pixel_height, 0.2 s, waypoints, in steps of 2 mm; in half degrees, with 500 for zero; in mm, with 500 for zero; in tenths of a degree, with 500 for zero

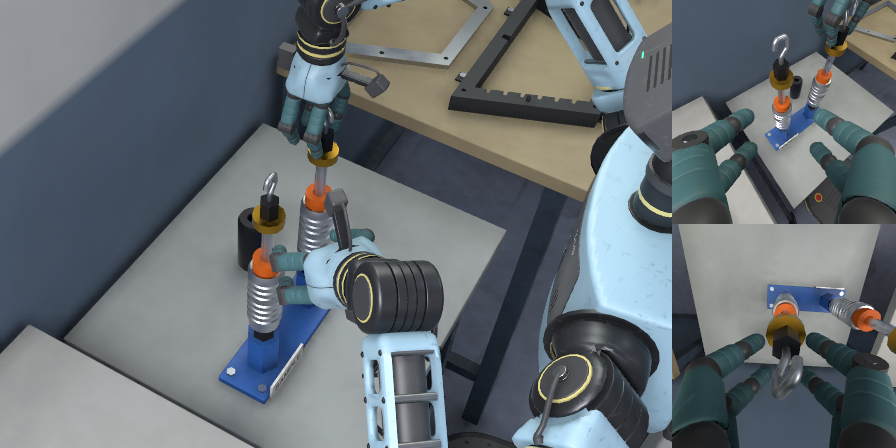R 41 839 909, 0 100 0, -41 0 -91, 37, tips 18 -25 131, 19 28 131, -19 19 130, -19 -20 130. L 43 811 668, -31 64 70, 91 0 40, 54, tips 19 35 131, 19 -35 131, -19 -35 131, -19 35 131. Base. Camera 1897, 6 74 66, 100 -8 0

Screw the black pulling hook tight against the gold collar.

R311136529500439500498t500500500i500498500m500505501r500495501 L312259543500500500501t500500500i500500500m500500500r500500500 B500500500
